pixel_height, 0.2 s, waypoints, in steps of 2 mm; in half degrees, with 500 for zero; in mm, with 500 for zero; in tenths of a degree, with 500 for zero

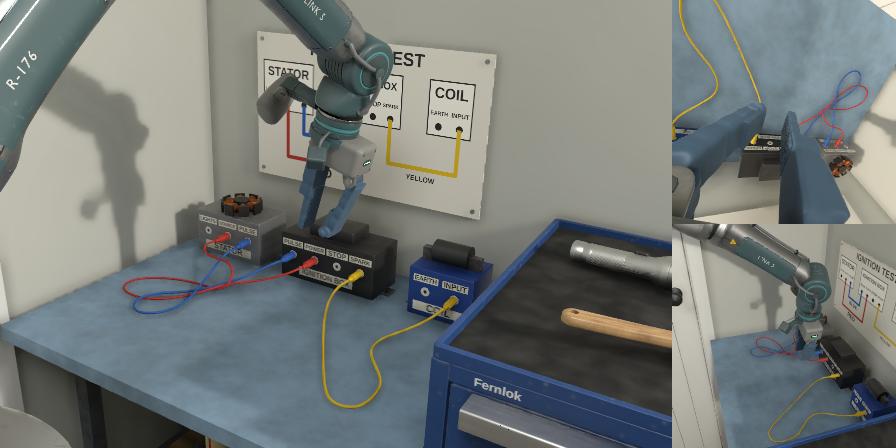R -28 368 961, -23 96 16, -81 -27 53, 24. Base. Camera 1351, 1 36 93, 100 -3 0

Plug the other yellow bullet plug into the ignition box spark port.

R304214497499500501500 B500500500
